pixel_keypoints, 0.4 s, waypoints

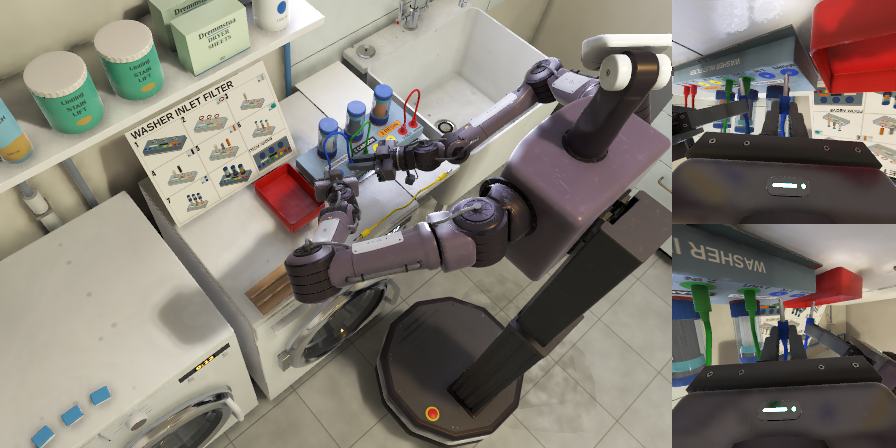R 49 -169 1517, -94 6 34, -14 85 -51, 13. L -15 -134 1490, -16 -43 89, -99 12 -12, 13. Base. Camera 1320, 5 -51 -86

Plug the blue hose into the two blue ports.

R548415508507403501506412505 L507453518488422507494419507 B500500500
